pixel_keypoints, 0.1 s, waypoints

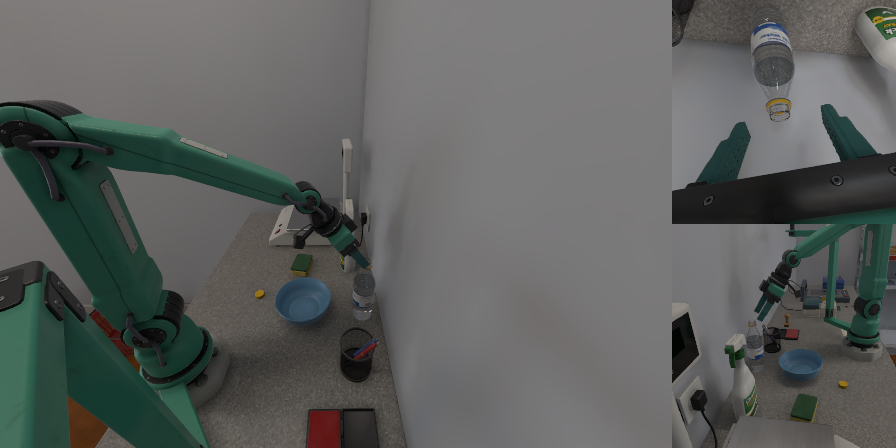R 52 77 588, 52 59 62, -40 -47 79, 75. Camera 610, 0 -86 -51

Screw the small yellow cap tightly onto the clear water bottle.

R500512520530565529515539507
